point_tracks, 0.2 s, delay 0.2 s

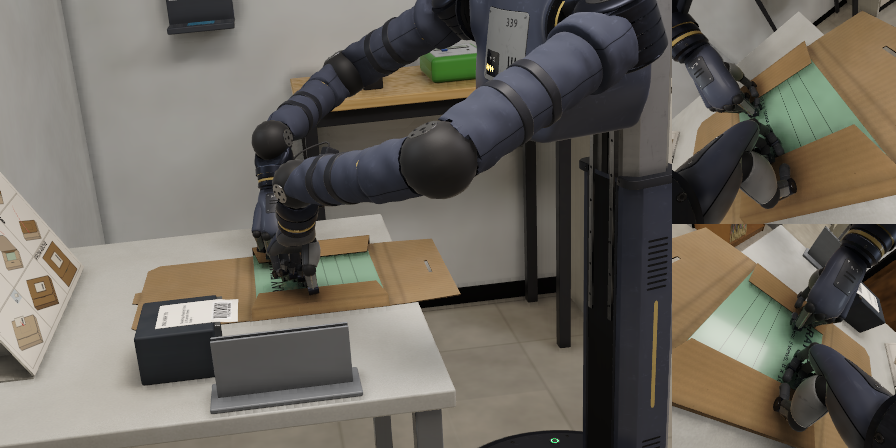R -82 71 1641, 9 85 52, -1 52 -85, 0, tips 18 39 103, 20 57 104, 6 44 67, -10 41 59, -22 40 54. L -43 117 1501, 13 98 15, 23 11 -97, 5, tips 18 -32 104, 19 -61 105, 6 -43 71, -10 -40 63, -21 -39 57. Camera 616, -9 -94 -34
0: (281.3, 204.8, 1.578)
1: (289.4, 259.3, 1.649)
2: (288.9, 265.5, 1.632)
3: (0.018, 0.039, 0.103)
4: (0.020, 0.057, 0.104)
5: (0.006, 0.044, 0.067)
6: (-0.010, 0.041, 0.059)
7: (-0.022, 0.040, 0.054)
10: (298.9, 222.5, 1.483)
11: (310.3, 295.8, 1.489)
12: (307.2, 292.9, 1.513)
13: (0.018, -0.032, 0.104)
14: (0.019, -0.061, 0.105)
15: (0.006, -0.043, 0.071)
16: (-0.010, -0.040, 0.063)
17: (-0.021, -0.039, 0.057)

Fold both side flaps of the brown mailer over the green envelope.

0: (281.9, 203.4, 1.591)
1: (290.2, 253.9, 1.671)
2: (289.6, 263.3, 1.648)
3: (0.017, 0.032, 0.107)
4: (0.017, 0.065, 0.110)
5: (0.006, 0.045, 0.071)
6: (-0.010, 0.041, 0.063)
7: (-0.022, 0.039, 0.058)
10: (300.5, 226.5, 1.471)
11: (313.0, 300.5, 1.471)
12: (310.1, 298.4, 1.494)
13: (0.018, -0.033, 0.105)
14: (0.018, -0.060, 0.106)
15: (0.006, -0.043, 0.066)
16: (-0.010, -0.041, 0.059)
17: (-0.020, -0.040, 0.054)
